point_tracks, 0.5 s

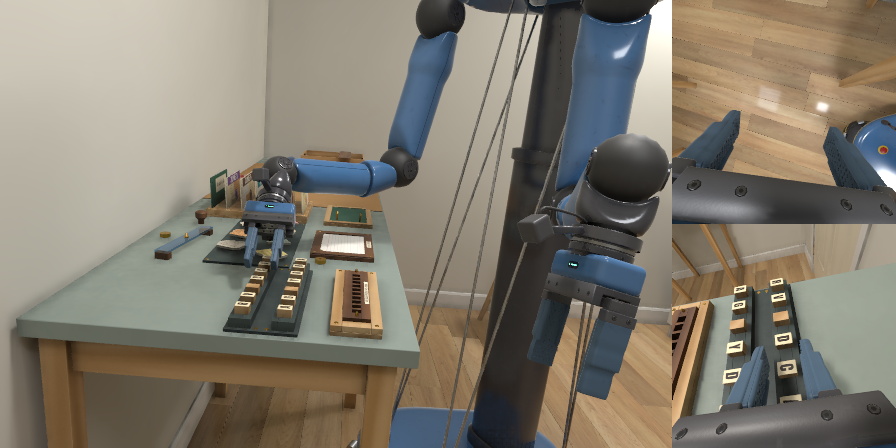R -135 64 885, -7 76 -65, -100 -7 2, 36. L 247 154 528, -29 96 1, -6 -3 100, 94. Base. Camera 348, 7 -97 -25
0: (270.5, 209.3, 0.963)
1: (275.8, 259.7, 0.885)
2: (244.9, 257.4, 0.886)
10: (597.3, 259.4, 0.527)
11: (539.0, 350.6, 0.584)
12: (595.6, 384.5, 0.471)
base: (0.000, 0.000, 0.000)

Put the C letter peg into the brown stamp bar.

0: (270.5, 215.0, 0.968)
1: (265.9, 264.9, 0.890)
2: (254.9, 264.0, 0.890)
10: (597.1, 259.5, 0.527)
11: (538.9, 350.7, 0.585)
12: (595.5, 384.6, 0.471)
